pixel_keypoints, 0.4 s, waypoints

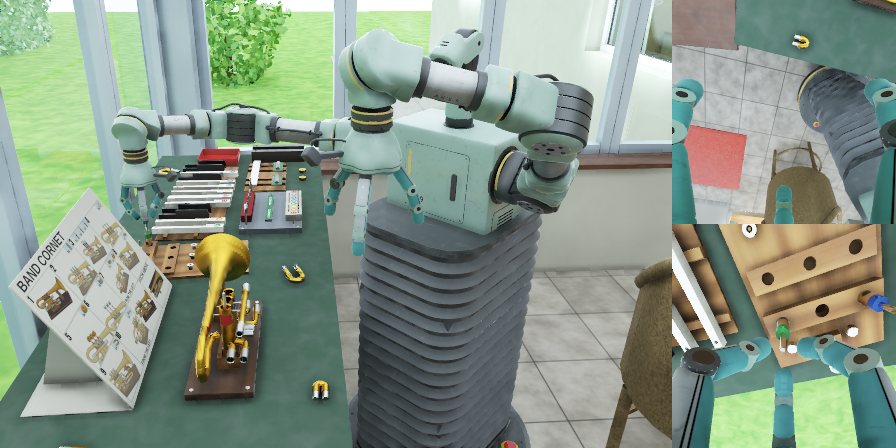R -499 -23 1499, -1 91 42, -65 32 -69, 27, tips 0 -22 146, 19 11 147, -19 11 147. L 50 -2 883, 0 90 43, -73 -29 62, 142, tips 0 82 147, 71 -41 147, -71 -41 147. Base. Camera 735, 0 -90 -43

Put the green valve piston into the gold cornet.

R305443512318502510305510514t500504500i496498500m504498500 L534385500 B500500500
